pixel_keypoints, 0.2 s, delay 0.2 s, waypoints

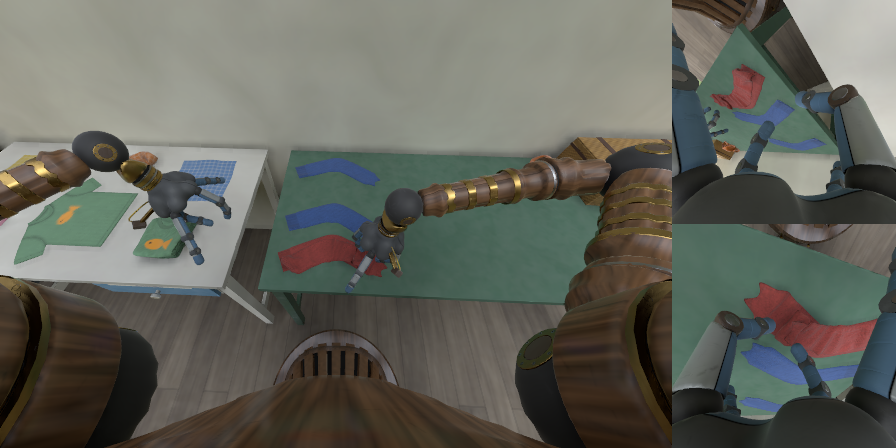R 115 97 741, -12 48 87, -83 -53 17, 40, tips 0 -30 178, 146 0 157, 0 29 178, -146 0 157. L -364 -17 682, 43 47 77, -90 30 32, 51, tips 0 35 179, 146 0 157, 0 -35 179, -146 0 158. Base. Head 0 56. Camera 1547, 0 -56 -83

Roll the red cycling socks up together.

R545521500541551501529538499t500502500i500500500m500498500r500500500 L342457500371496502390484498t500501500i500500500m500500499r500500500 B500500500
